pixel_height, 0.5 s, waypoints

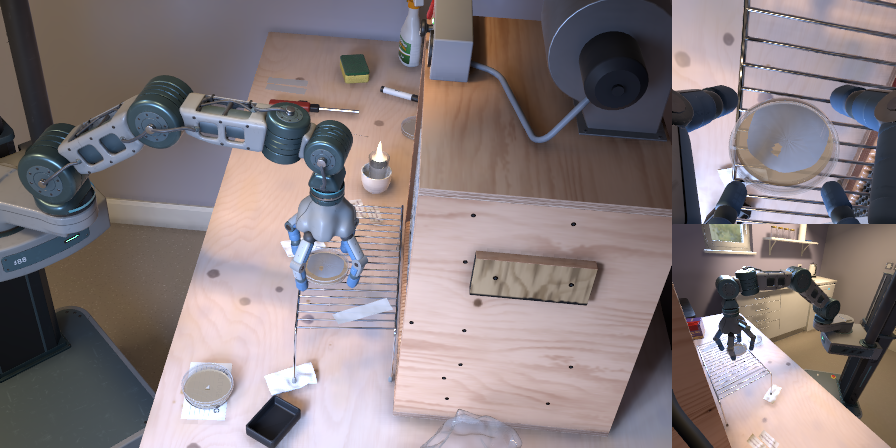R 16 1154 1219, 0 100 0, 79 0 -61, 106, tips 0 -63 158, 63 0 158, 0 63 158, -63 0 158. Camera 1302, 2 66 76, 100 -3 0

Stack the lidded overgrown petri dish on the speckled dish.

R324263148500500500475t500513500i489500500m500488500r512500500
